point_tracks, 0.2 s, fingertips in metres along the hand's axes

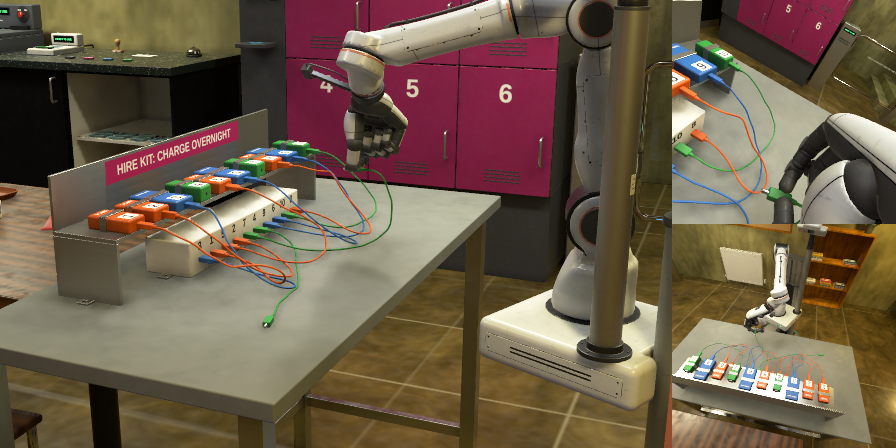R 44 -107 1906, -15 93 33, 38 -25 89, 0, tips 23 53 154, 26 81 158, 9 64 88, -14 61 79, -32 60 72. Base. Camera 1401, 0 -96 -28
0: (365.8, 114.2, 1.867)
1: (354.6, 171.8, 1.897)
2: (358.2, 169.9, 1.915)
3 thumb: (0.023, 0.053, 0.154)
4 index: (0.026, 0.081, 0.158)
5 middle: (0.009, 0.064, 0.088)
6 ring: (-0.014, 0.061, 0.079)
7 little: (-0.032, 0.060, 0.072)
base: (0.000, 0.000, 0.000)

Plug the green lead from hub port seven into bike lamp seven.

0: (340.2, 108.4, 1.901)
1: (329.2, 164.9, 1.933)
2: (332.9, 162.9, 1.951)
3 thumb: (0.028, 0.078, 0.140)
4 index: (0.031, 0.055, 0.141)
5 middle: (0.009, 0.065, 0.088)
6 ring: (-0.015, 0.061, 0.079)
7 little: (-0.031, 0.060, 0.072)
